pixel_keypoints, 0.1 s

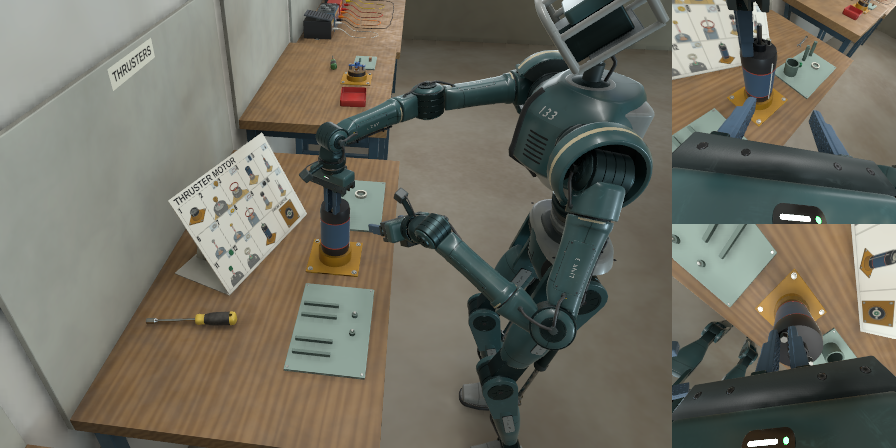R -9 -44 1366, 0 80 60, -80 -36 48, 13. L 130 0 1289, -37 -8 92, 90 -25 35, 75. Base. Camera 990, 0 -80 -60

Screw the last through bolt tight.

R495416500504476502489472497 L574504500 B500500500
